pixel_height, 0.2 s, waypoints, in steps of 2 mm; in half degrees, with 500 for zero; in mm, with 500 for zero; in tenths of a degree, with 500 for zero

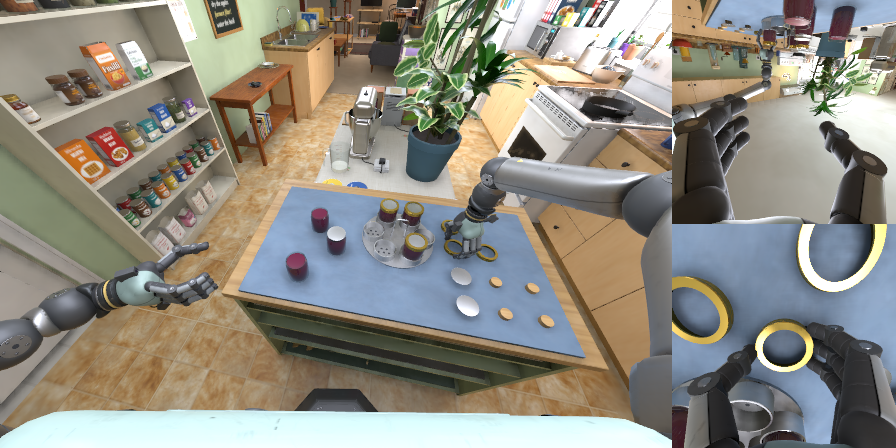R 418 631 468, 1 100 0, 30 -1 -95, 62, tips 0 -40 145, 23 34 147, 0 40 147, -23 34 146. L -294 428 265, 90 2 43, -43 -1 90, 83, tips 0 52 145, 23 -49 147, 0 -49 147, -23 -49 147. Base. Camera 1543, 0 74 67, 100 0 0

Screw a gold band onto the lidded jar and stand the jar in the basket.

R454245455500500500483t500529493i500488497m500482497r500488497 L202263558500499499501t500500500i500500500m500500500r500500500 B500500500
